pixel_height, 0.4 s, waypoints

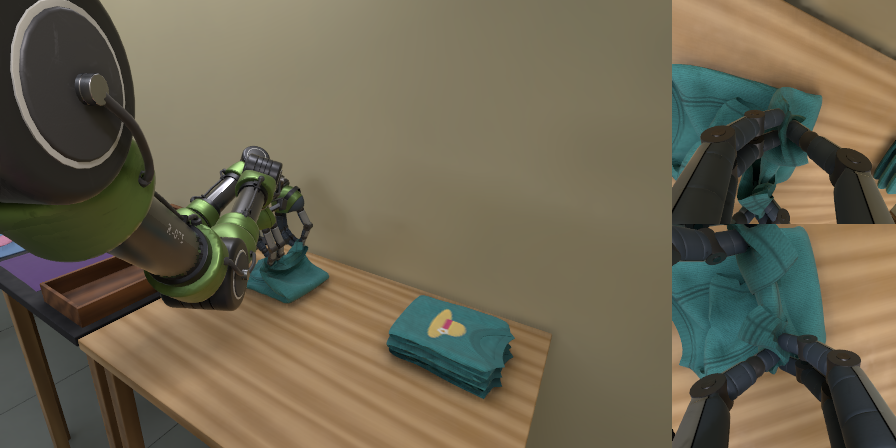R -143 457 883, 26 96 5, 73 -17 -67, 0, tips 0 -12 144, 12 3 146, -12 1 147. L -88 456 981, 25 96 -9, 90 -27 -34, 0, tips 0 9 145, 12 -8 147, -12 -8 146. Base. Camera 557, 1 38 93, 100 -3 0

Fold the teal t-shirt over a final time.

R264262076500500498500t500522488i500482490m500481489 L289245077498500494500t500475485i500520490m500519490 B500500500
